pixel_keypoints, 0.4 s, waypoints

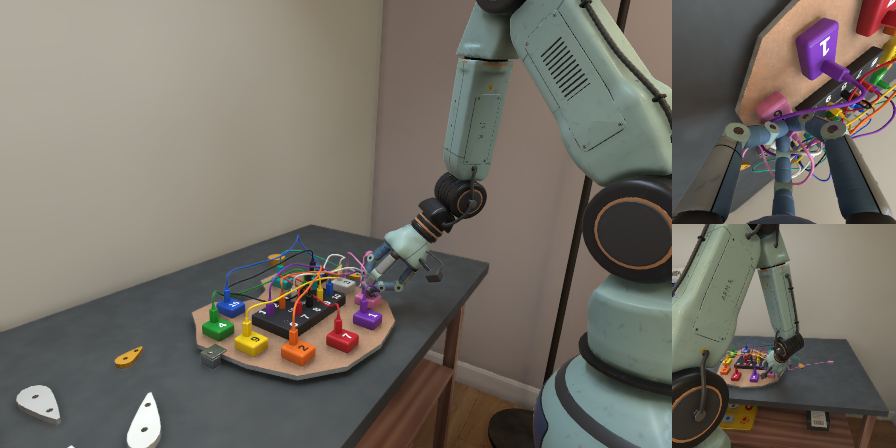R 67 126 781, -66 72 21, -76 -63 -17, 1, tips 0 -3 142, 10 4 144, -10 5 144. Base. Camera 1143, 3 -96 -27

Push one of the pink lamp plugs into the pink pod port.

R572533503540606505523586500t500515489i470484476m530484476
